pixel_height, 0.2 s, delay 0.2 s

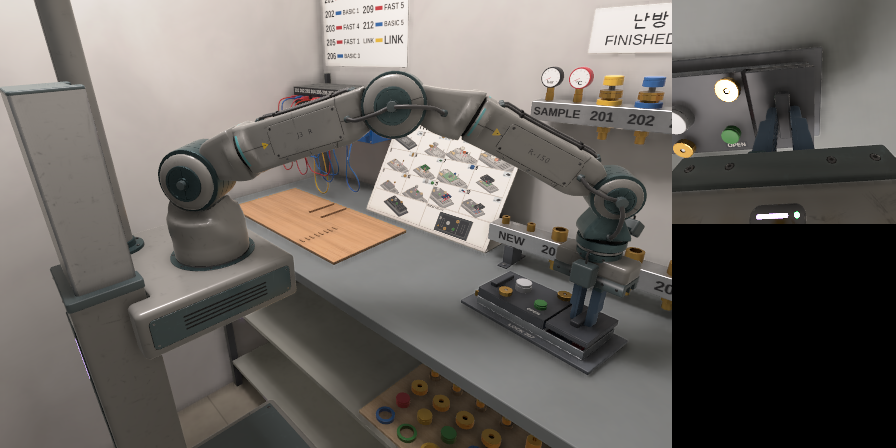R 406 450 599, 0 100 1, 56 1 -83, 14. Base. Camera 511, -2 40 92, 100 5 0

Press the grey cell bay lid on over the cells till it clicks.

R580317054500500499494 B500500500
